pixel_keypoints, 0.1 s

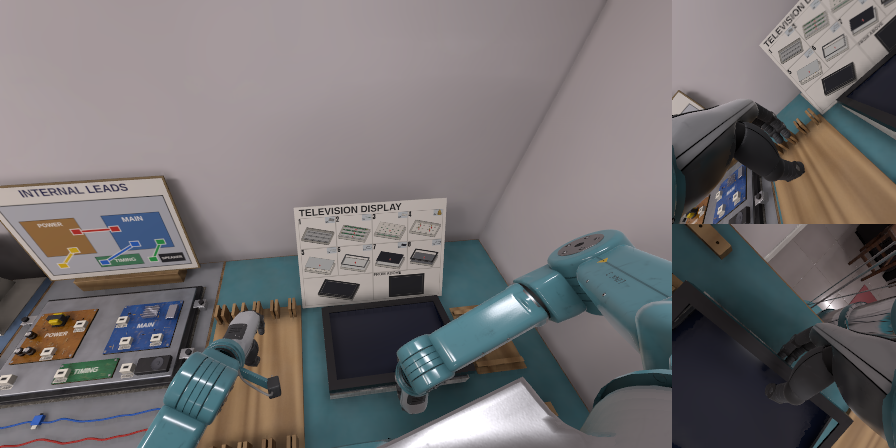R 150 339 626, -7 8 99, 8 99 -7, 39, tips 15 19 124, 24 73 126, 6 74 125. L -166 250 581, 1 62 79, 8 78 -62, 42, tips 16 -16 124, 21 -73 125, 4 -74 125. Base. Head -20 45. Camera 751, 0 -71 -70

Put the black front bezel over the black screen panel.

R584762501564707502566743496t500500500i500500500m500500500 L421650521433693531438653518t500496500i500505500m500505500 B500500500
